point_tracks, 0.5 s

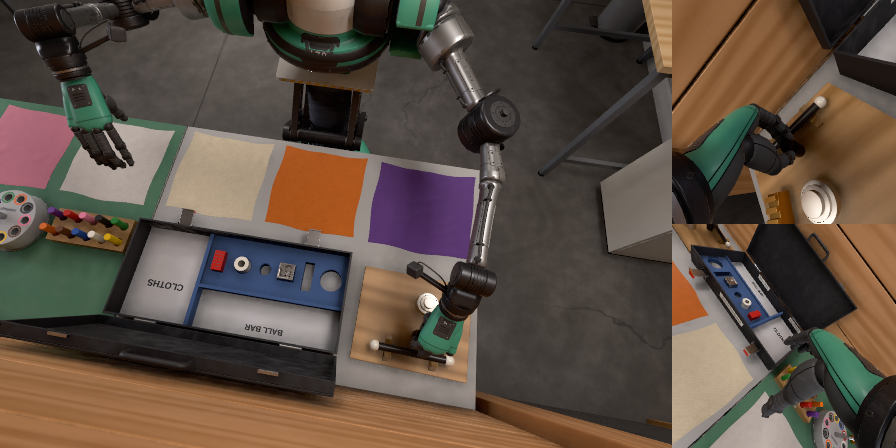R -452 -182 730, -1 35 94, 27 90 -33, 96, tips 15 -12 123, 21 106 124, 4 106 125, -13 107 122, -28 104 102. L 194 253 776, 0 35 94, 40 -86 32, 14, tips 15 -31 124, 24 -60 125, 6 -60 125, -10 -41 57, -22 -41 52. Base. Camera 1687, 1 -35 -94
0: (85.7, 99.2, 0.617)
1: (121.9, 116.1, 0.749)
2: (125.3, 160.7, 0.711)
3: (0.015, -0.012, 0.123)
4: (0.021, 0.106, 0.124)
5: (0.004, 0.106, 0.125)
6: (-0.013, 0.107, 0.122)
7: (-0.028, 0.104, 0.102)
10: (435.1, 331.4, 0.664)
11: (422.8, 326.9, 0.782)
12: (417.9, 341.4, 0.771)
13: (0.015, -0.031, 0.124)
14: (0.024, -0.060, 0.125)
15: (0.006, -0.060, 0.125)
16: (-0.010, -0.041, 0.057)
17: (-0.022, -0.041, 0.052)
base: (0.000, 0.000, 0.000)

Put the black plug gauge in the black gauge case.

0: (85.7, 98.9, 0.617)
1: (121.8, 115.9, 0.749)
2: (125.2, 160.4, 0.711)
10: (429.8, 323.1, 0.615)
11: (416.4, 322.9, 0.730)
12: (413.4, 331.8, 0.724)
13: (0.017, -0.050, 0.118)
14: (0.021, -0.050, 0.122)
15: (0.006, -0.051, 0.121)
16: (-0.010, -0.044, 0.055)
17: (-0.021, -0.042, 0.051)
